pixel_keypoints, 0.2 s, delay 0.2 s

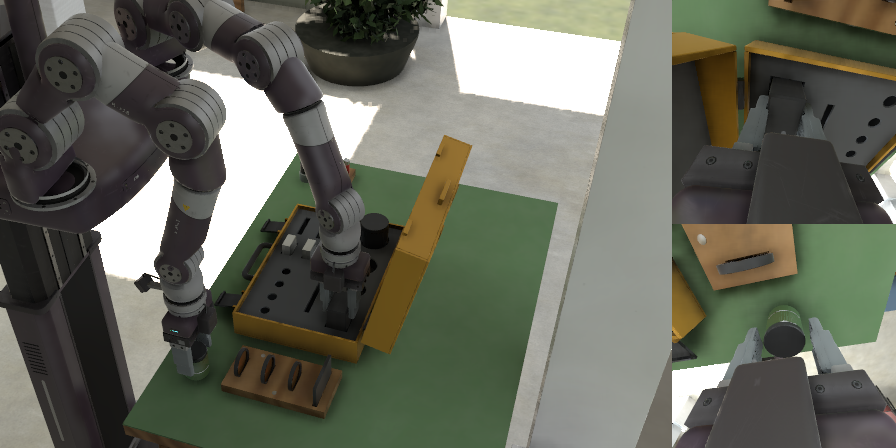R -248 227 1493, 0 77 64, -32 61 -73, 60. L 8 149 1545, 1 77 64, -95 -20 25, 38. Base. Camera 1177, 0 -77 -64

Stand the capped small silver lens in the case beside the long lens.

R351619500366674495351710505 L503548500486615501521627500 B500500500
